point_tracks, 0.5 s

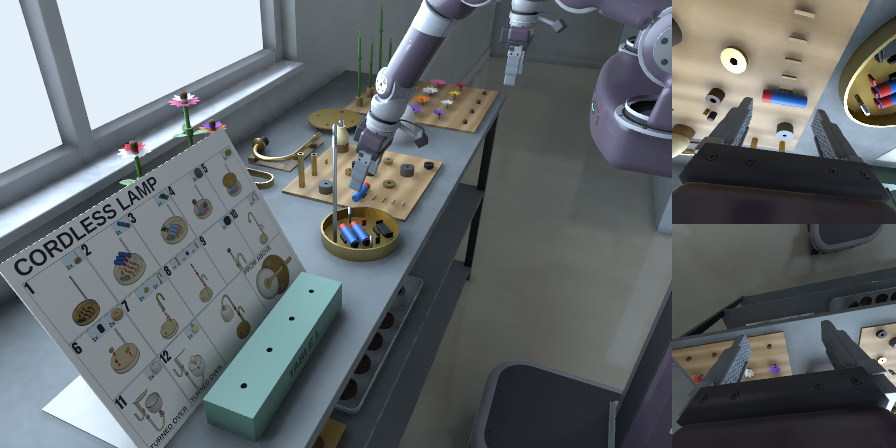R 458 -386 1379, 0 84 55, -42 50 -76, 94. L 62 -107 1188, -25 75 62, -42 49 -76, 79. Base. Camera 1421, 0 -84 -55
0: (521.6, 24.9, 1.314)
1: (516.4, 67.2, 1.422)
2: (509.1, 79.8, 1.336)
10: (379.1, 128.5, 1.114)
11: (354.1, 184.5, 1.150)
12: (371.2, 165.6, 1.226)
base: (0.000, 0.000, 0.000)

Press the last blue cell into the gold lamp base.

0: (521.5, 25.0, 1.314)
1: (516.3, 67.3, 1.423)
2: (509.0, 79.9, 1.336)
10: (377.7, 135.1, 1.122)
11: (353.6, 190.8, 1.158)
12: (370.2, 171.5, 1.234)
